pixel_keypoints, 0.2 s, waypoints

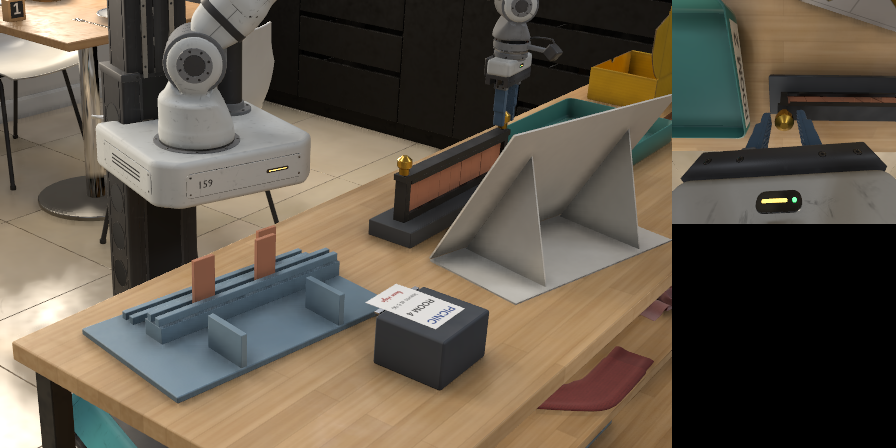R 329 -210 1978, -4 92 40, -53 32 -79, 36. Base. Camera 732, 4 -92 -40

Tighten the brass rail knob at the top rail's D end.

R672249500665337493666341506 B500500500
